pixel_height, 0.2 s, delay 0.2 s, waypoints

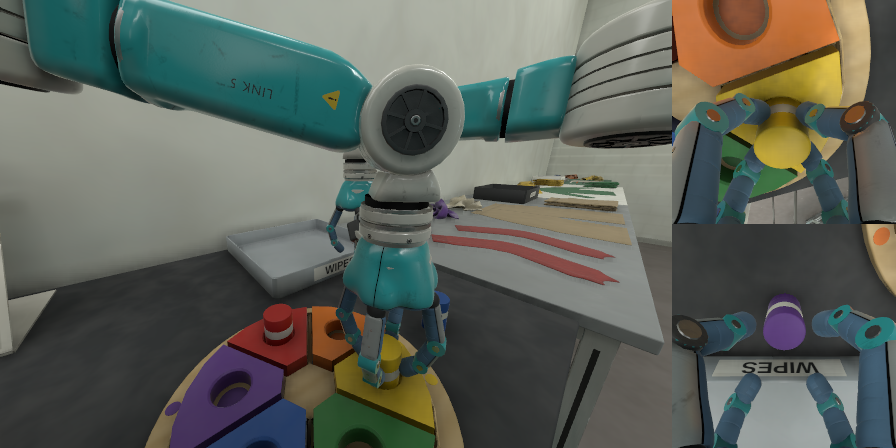R 43 156 401, 0 100 0, -100 0 10, 53, tips 0 -34 123, 34 0 123, 0 33 123, -33 0 123. L 49 189 185, -1 100 -1, 49 1 87, 29, tips 0 20 123, 22 0 123, 0 -22 123, -21 0 123. Base. Camera 242, 0 27 96, 100 0 0

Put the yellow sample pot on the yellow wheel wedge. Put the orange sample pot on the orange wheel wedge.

R357245087500500500499t500500500i500500500m500499500r500500500 L383353053500500499505t500503500i503500500m500497500r497500500 B500500500
